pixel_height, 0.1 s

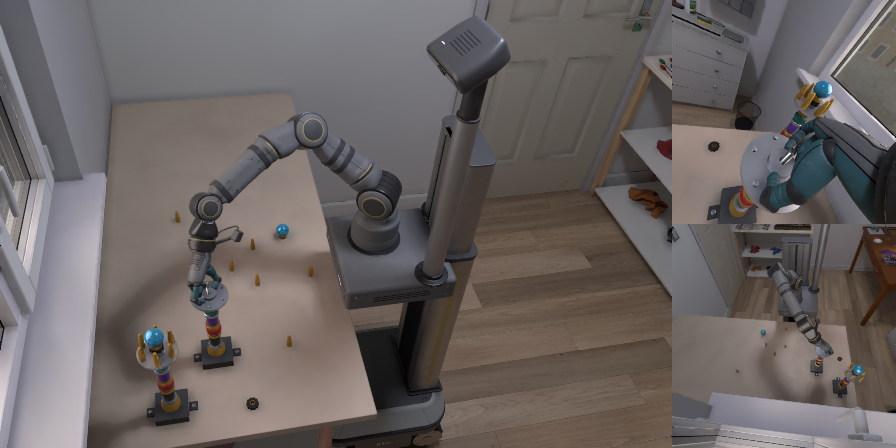R -242 1202 954, 24 96 -12, -45 0 -89, 24, tips 14 14 91, 14 62 92, 5 38 53. Base. Camera 1453, 3 70 71, 100 -5 0

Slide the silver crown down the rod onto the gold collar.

R208296251500500500511t496492500i499508499m500499505 B500500500
